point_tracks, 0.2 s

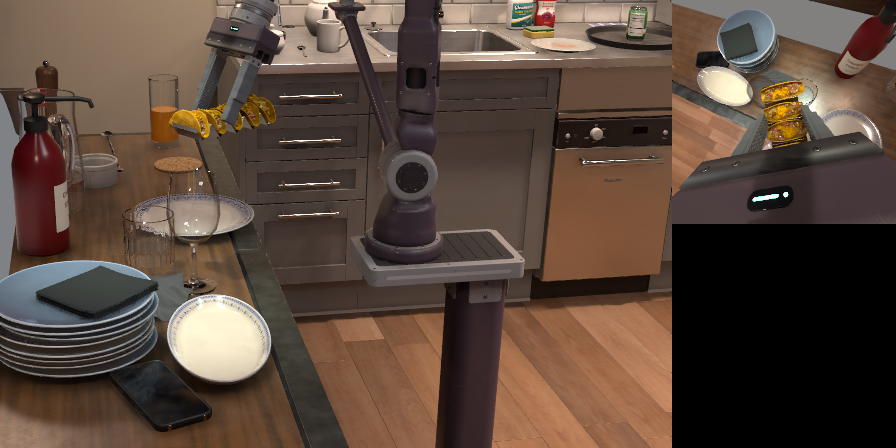R -189 -176 1753, -35 94 -5, -74 -25 63, 58. Camera 1656, 3 -94 -35
0: (241.4, 39.4, 1.758)
1: (231.1, 115.2, 1.728)
2: (197.7, 106.1, 1.777)

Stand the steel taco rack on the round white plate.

0: (232.0, 47.2, 1.806)
1: (215.6, 120.3, 1.782)
2: (191.1, 111.5, 1.829)
